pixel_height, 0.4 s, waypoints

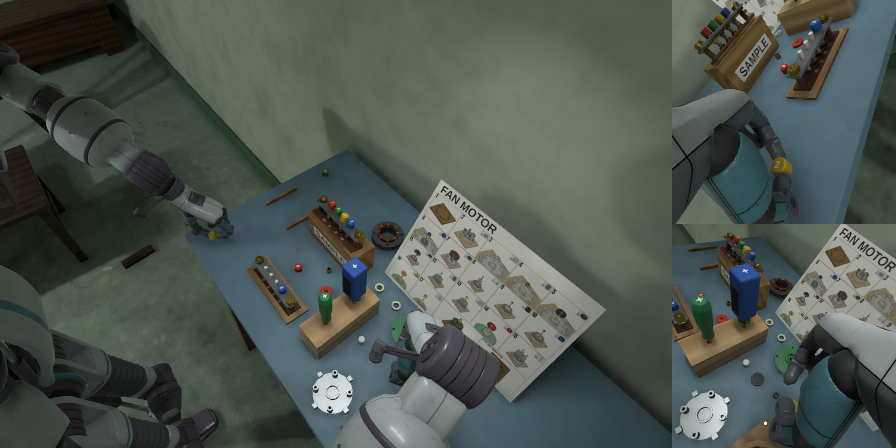R 101 798 298, -29 95 -10, 31 20 93, 8, tips 24 38 133, 26 78 136, 9 54 92. L -357 966 722, 0 100 1, -100 0 9, 6, tips 24 -38 133, 27 -75 135, 9 -54 85. Base. Camera 999, -1 79 62, 100 2 0

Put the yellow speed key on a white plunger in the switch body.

R397360201500500500501t500500500i500500500m500500499 L224239065500469500494t500497499i501504499m500499496 B500500500
